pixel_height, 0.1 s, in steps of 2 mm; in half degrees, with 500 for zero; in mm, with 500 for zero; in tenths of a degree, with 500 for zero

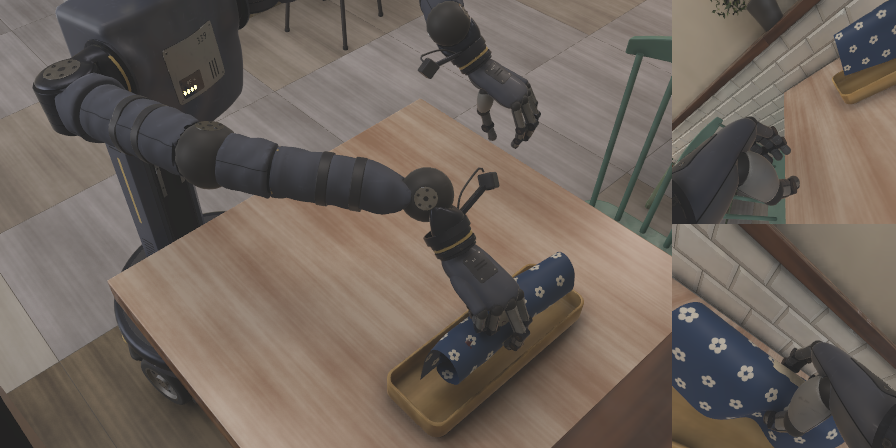R 188 853 594, 11 99 -13, 63 -17 -76, 50, tips 16 10 124, 23 75 126, 7 76 126, -10 43 56, -22 42 51. L 259 835 987, 14 99 -10, -79 17 58, 31, tips 15 -24 125, 21 -69 125, 4 -69 125, -13 -70 121, -28 -72 109. Base. Camera 1730, -3 73 69, 100 5 0

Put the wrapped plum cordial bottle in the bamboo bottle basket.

R495336427500500499485t502535493i498482496m499482494r500499499l500500500 L503135448500500500501t500500500i500500500m500500500l500500500 B500500500
